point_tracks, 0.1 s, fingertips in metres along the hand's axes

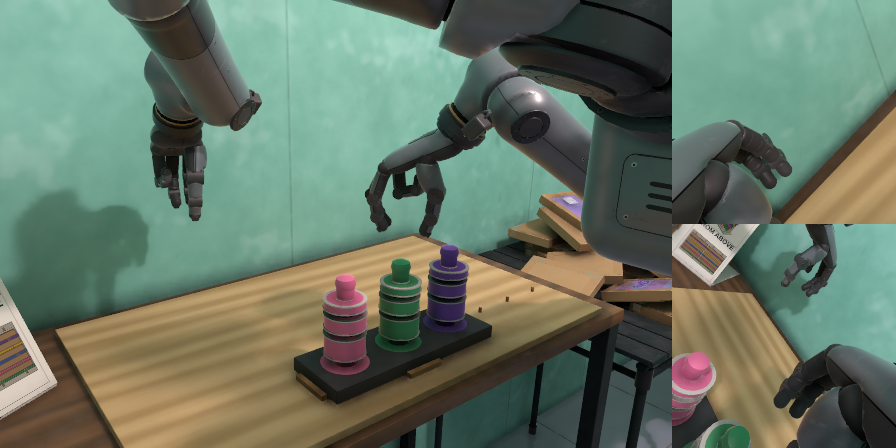R 94 -2 801, -2 94 34, -89 -17 41, 43, tips 16 17 123, 26 76 125, 6 78 125, -13 41 61. L -218 -31 868, 0 95 30, 44 27 -86, 60, tips 17 -9 123, 27 -85 124, 6 -85 125, -13 -40 66. Camera 447, 0 -95 -31
0: (409.3, 134.5, 0.760)
1: (425.8, 225.7, 0.788)
2: (382.1, 217.9, 0.814)
3 thumb: (0.016, 0.017, 0.123)
4 index: (0.026, 0.076, 0.125)
5 middle: (0.006, 0.078, 0.125)
6 ring: (-0.013, 0.041, 0.061)
10: (181.6, 120.6, 0.832)
11: (194.0, 209.0, 0.834)
12: (182.0, 195.9, 0.902)
13 thumb: (0.017, -0.009, 0.123)
14 index: (0.027, -0.085, 0.124)
15 middle: (0.006, -0.085, 0.125)
16 ring: (-0.013, -0.040, 0.066)

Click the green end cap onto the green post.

0: (418.4, 112.5, 0.801)
1: (440.3, 200.7, 0.824)
2: (387.3, 192.9, 0.857)
3 thumb: (0.016, 0.008, 0.123)
4 index: (0.027, 0.085, 0.124)
5 middle: (0.006, 0.085, 0.125)
6 ring: (-0.013, 0.040, 0.066)
10: (182.0, 120.6, 0.832)
11: (194.2, 208.9, 0.834)
12: (182.3, 195.8, 0.903)
